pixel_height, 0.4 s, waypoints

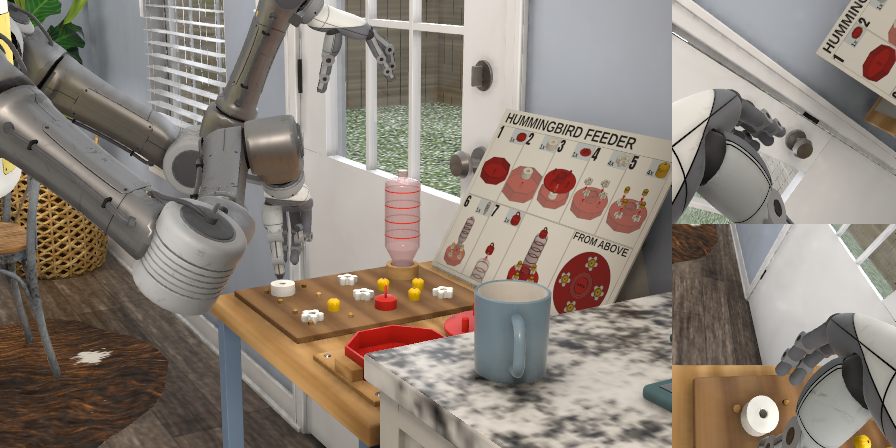R -88 446 1505, -1 100 0, 17 0 98, 61, tips 12 12 134, 26 89 135, 6 89 135, -11 43 71. L 33 196 1785, 12 95 30, -97 18 -18, 104, tips 9 10 133, 25 -112 135, 6 -113 135, -11 -113 131. Base. Camera 508, 0 25 97, 100 1 0

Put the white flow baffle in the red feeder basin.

R282264055500500500496t500504500i500496500m500496500r500500500 L355079312 B500500500
